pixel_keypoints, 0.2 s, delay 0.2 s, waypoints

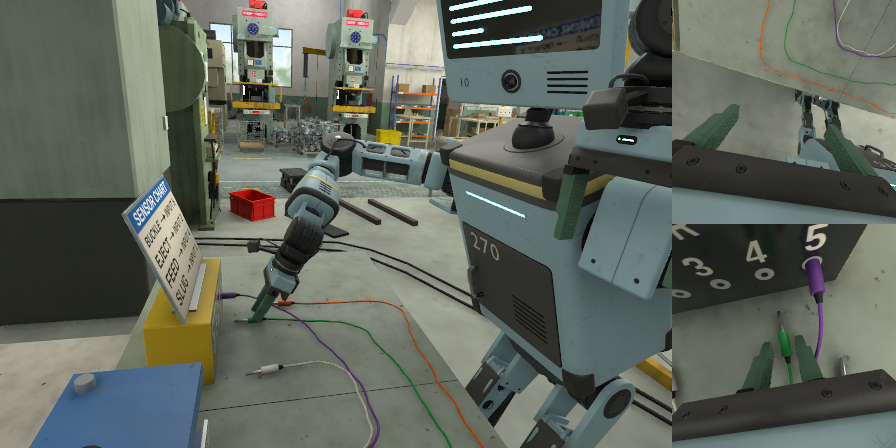R -180 202 900, -52 84 15, -25 -32 91, 28. L 278 24 390, -5 95 32, -28 -32 91, 110. Base. Camera 1374, 5 -95 -32

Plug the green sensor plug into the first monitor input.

R446571503421643503420627503 L811351500 B500500500
